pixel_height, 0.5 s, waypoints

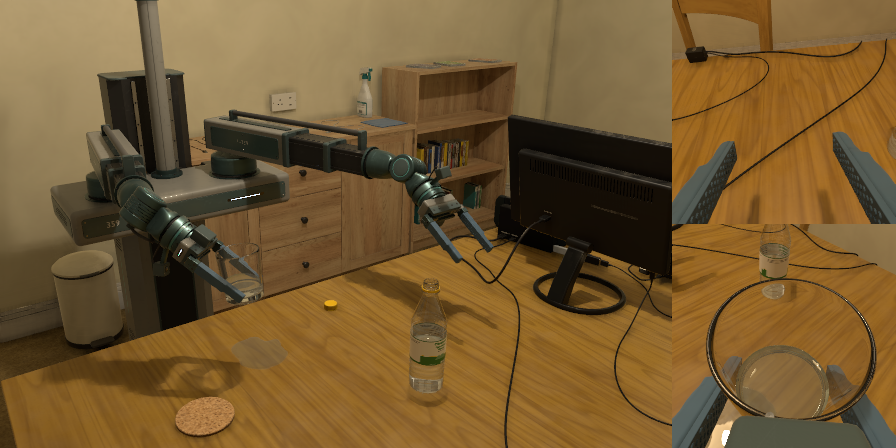R -170 492 975, 80 55 -23, -26 -3 -97, 73. L 274 486 1111, 49 53 -69, -82 0 -57, 80. Camera 671, 0 36 93, 100 1 0

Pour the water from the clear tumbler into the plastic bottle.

R303284203495525488490 L471250185
